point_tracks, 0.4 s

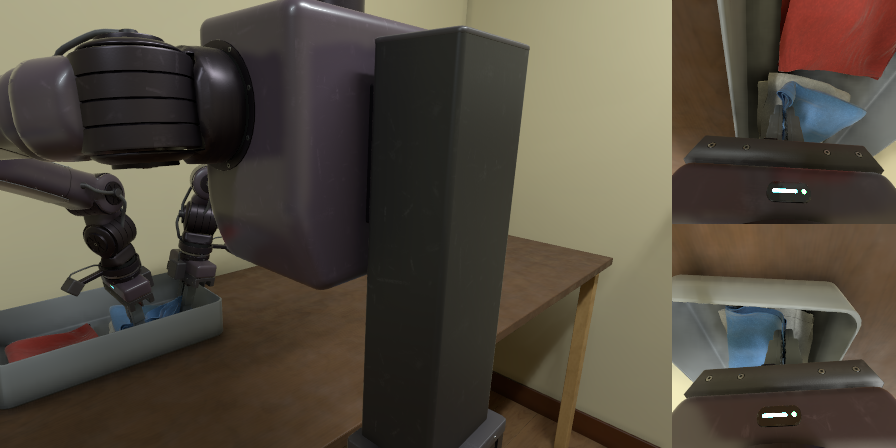R -330 184 947, -24 96 16, 74 29 -60, 4. L -394 201 875, 3 88 47, -74 -29 60, 4. Base. Camera 1271, 2 -97 -25
0: (192.6, 255.9, 0.928)
1: (179.1, 306.1, 0.955)
2: (185.1, 310.6, 0.940)
10: (122.2, 273.7, 0.819)
11: (134.7, 321.1, 0.882)
12: (140.5, 326.3, 0.867)
base: (0.000, 0.000, 0.000)

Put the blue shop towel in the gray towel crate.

0: (193.1, 257.7, 0.928)
1: (179.8, 308.1, 0.954)
2: (185.3, 312.3, 0.941)
10: (122.2, 276.3, 0.819)
11: (135.3, 324.0, 0.881)
12: (140.0, 328.3, 0.869)
